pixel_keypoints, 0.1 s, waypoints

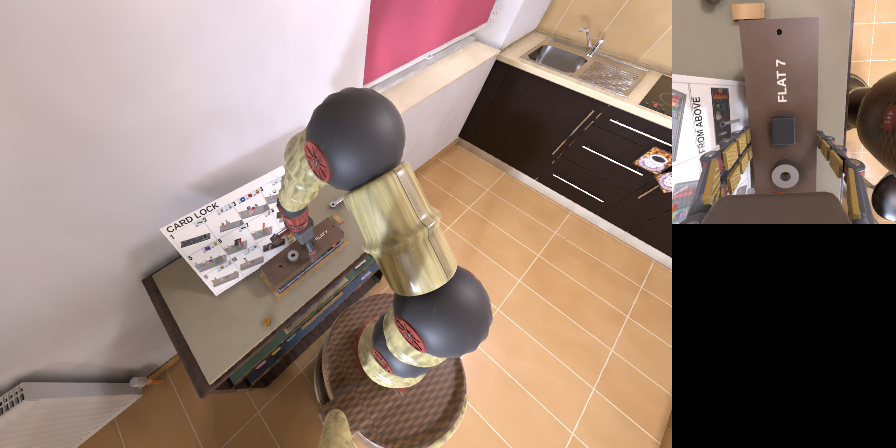R -116 91 907, 0 54 84, 67 63 -40, 93. Base. Camera 905, 0 -54 -84

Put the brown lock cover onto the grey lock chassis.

R464516521460526516477554522 B500500500
